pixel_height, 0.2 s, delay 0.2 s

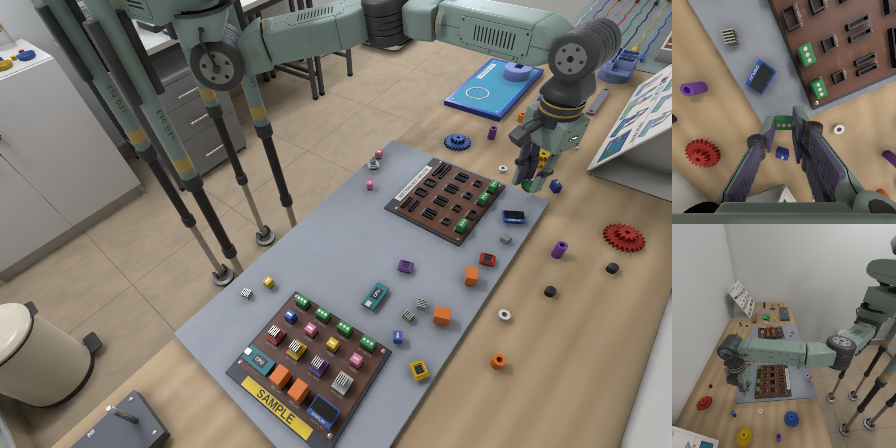R 328 503 523, 0 100 0, -40 0 92, 21. Base. Camera 570, -8 75 66, 99 10 0

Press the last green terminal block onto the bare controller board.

R523174087499524501490 B500500500
